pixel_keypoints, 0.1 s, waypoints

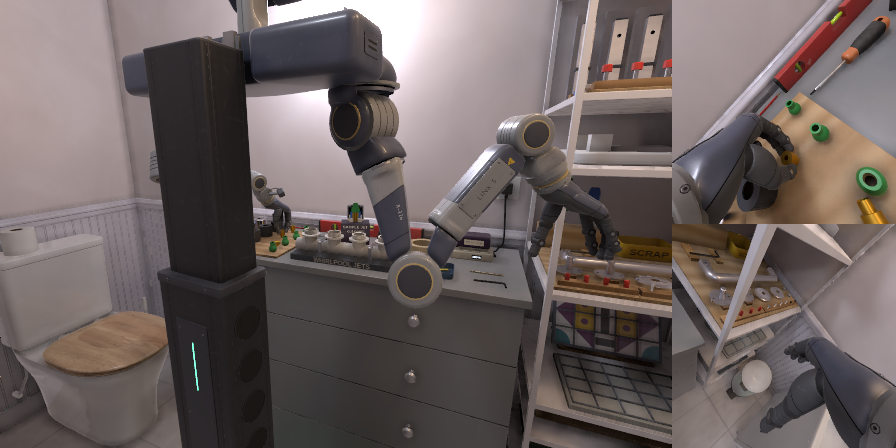R 425 49 633, 0 97 24, 100 0 2, 96, tips 15 -12 123, 21 106 124, 4 106 125, -13 107 122, -28 104 102. L -216 23 1375, 0 97 24, -58 20 -79, 17, tips 15 -27 125, 24 -58 126, 7 -60 126, -10 -41 66, -21 -39 60. Base. Camera 388, -1 -97 -24

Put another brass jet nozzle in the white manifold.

R738442501 L445463500444508503448507497t500500500i500504500m500497500l500500500 B500500500
